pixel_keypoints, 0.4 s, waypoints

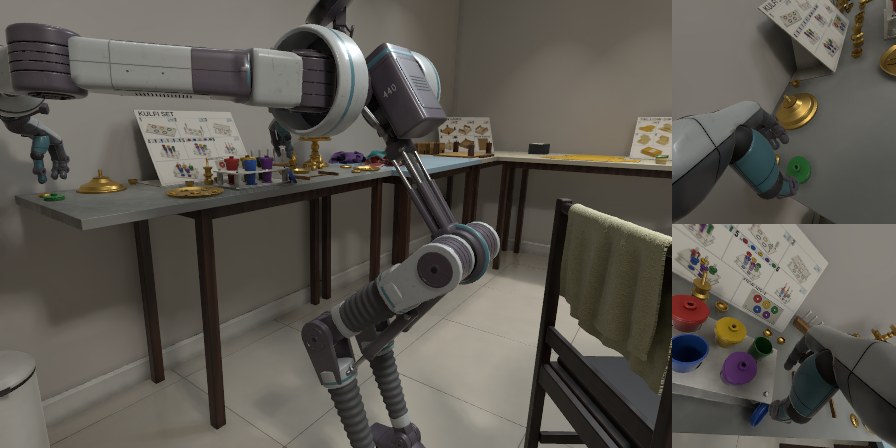R -195 -265 1556, 12 94 33, -56 -21 80, 39, tips 21 17 153, 21 99 155, 8 54 93. L -825 -143 1208, -1 97 25, 8 25 -96, 60, tips 21 -18 153, 34 -98 155, 9 -98 155. Base. Camera 1047, 0 -97 -24

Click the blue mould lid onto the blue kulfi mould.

R447354495454403493453402492t500500500i500500500m500500500 L209362500t500500500i500500500m500500500 B500500500
